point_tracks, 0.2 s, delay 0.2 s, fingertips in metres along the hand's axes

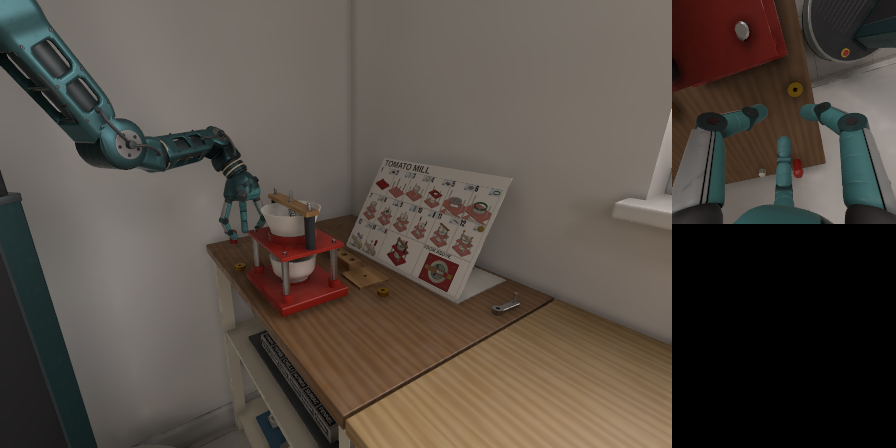R -245 20 937, -1 95 31, -97 -8 23, 45, tips 0 -31 152, 27 15 152, -27 15 152. Base. Camera 420, -1 -95 -32
0: (240.6, 186.7, 0.900)
1: (255.2, 231.5, 0.930)
2: (233.2, 229.4, 0.945)
3 thumb: (0.000, -0.031, 0.152)
4 index: (0.027, 0.015, 0.152)
5 middle: (-0.027, 0.015, 0.152)
base: (0.000, 0.000, 0.000)

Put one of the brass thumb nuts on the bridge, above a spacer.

0: (234.0, 207.1, 0.896)
1: (249.6, 251.5, 0.925)
2: (227.9, 248.9, 0.944)
3 thumb: (0.000, -0.032, 0.153)
4 index: (0.028, 0.016, 0.153)
5 middle: (-0.027, 0.016, 0.153)
